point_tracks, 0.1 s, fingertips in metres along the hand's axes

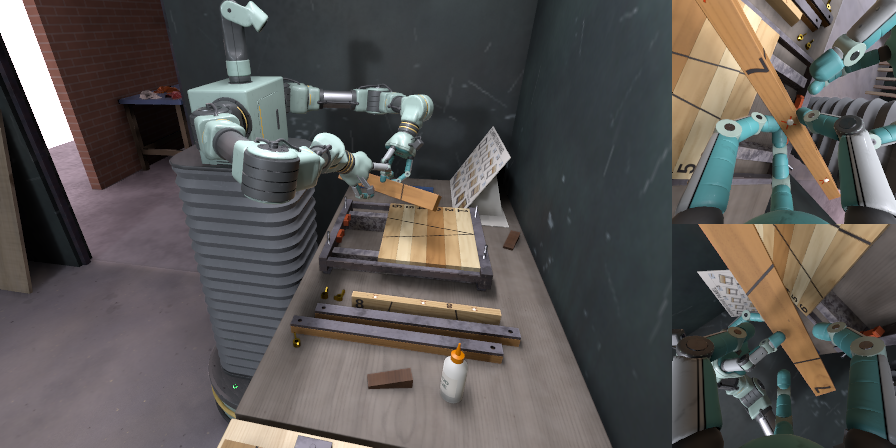R 116 -131 1084, 59 17 79, -80 21 56, 74, tips 0 -45 146, 39 22 147, -39 23 147. L 157 -131 1131, -38 92 1, -56 -23 -79, 14, tips 0 24 146, 8 -9 141, -4 -9 143. Base. Camera 663, -3 -88 -48
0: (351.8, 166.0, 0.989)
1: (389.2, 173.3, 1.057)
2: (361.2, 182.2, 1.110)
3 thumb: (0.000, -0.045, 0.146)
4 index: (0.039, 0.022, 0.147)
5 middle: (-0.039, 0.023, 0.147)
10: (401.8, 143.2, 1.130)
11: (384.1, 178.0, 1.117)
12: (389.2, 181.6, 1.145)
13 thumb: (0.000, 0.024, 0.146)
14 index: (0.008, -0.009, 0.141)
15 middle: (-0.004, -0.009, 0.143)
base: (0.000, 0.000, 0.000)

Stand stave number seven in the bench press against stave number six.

0: (352.3, 165.8, 0.991)
1: (389.7, 173.1, 1.059)
2: (361.6, 182.0, 1.112)
3 thumb: (0.000, -0.046, 0.146)
4 index: (0.039, 0.023, 0.146)
5 middle: (-0.039, 0.023, 0.146)
10: (401.9, 143.1, 1.132)
11: (385.3, 178.6, 1.125)
12: (388.3, 180.7, 1.141)
13 thumb: (0.000, 0.006, 0.138)
14 index: (0.002, 0.000, 0.136)
15 middle: (0.004, 0.007, 0.134)
